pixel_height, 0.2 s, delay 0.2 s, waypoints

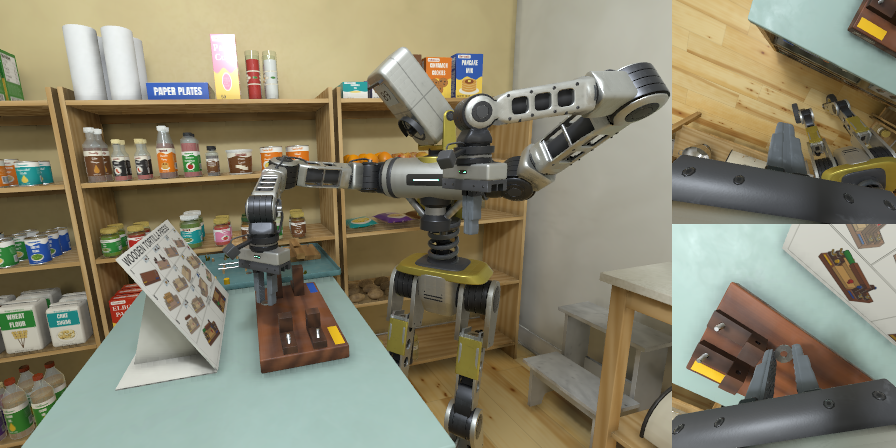R -175 323 754, -4 100 1, -89 -4 46, 22. L 251 152 648, 0 100 0, -43 0 90, 0. Base. Camera 439, -1 20 98, 100 4 0

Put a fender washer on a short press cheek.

R284316102499487498495 L470227287500501500500 B500500500
